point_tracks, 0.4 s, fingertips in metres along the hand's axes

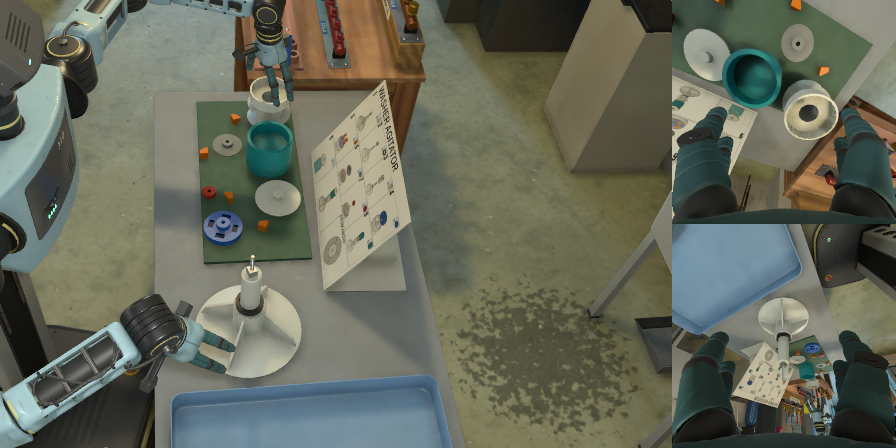R -243 195 1304, 5 25 97, -92 -36 14, 112, tips 19 -66 131, 19 66 131, -19 66 131, -19 -66 131. L -158 -340 1880, -7 59 81, -52 -71 47, 112, tips 19 67 131, 19 -67 130, -19 -67 130, -19 67 130. Base. Camera 1516, 12 -60 -79
0: (169.3, 333.1, 1.188)
1: (223.7, 357.0, 1.295)
2: (152.3, 326.2, 1.314)
3 thumb: (0.019, -0.066, 0.131)
4 index: (0.019, 0.066, 0.131)
5 middle: (-0.019, 0.066, 0.131)
6 ring: (-0.019, -0.066, 0.131)
10: (268.5, 40.9, 1.783)
11: (255.4, 62.9, 1.911)
12: (282.1, 97.5, 1.849)
13 thumb: (0.019, 0.067, 0.131)
14 index: (0.019, -0.067, 0.130)
15 middle: (-0.019, -0.067, 0.130)
16 ring: (-0.019, 0.067, 0.130)
base: (0.000, 0.000, 0.000)

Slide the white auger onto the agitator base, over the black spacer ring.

0: (169.5, 333.0, 1.189)
1: (223.9, 356.8, 1.295)
2: (152.4, 326.1, 1.314)
10: (273.6, 40.3, 1.864)
11: (257.8, 62.0, 1.989)
12: (284.3, 95.2, 1.929)
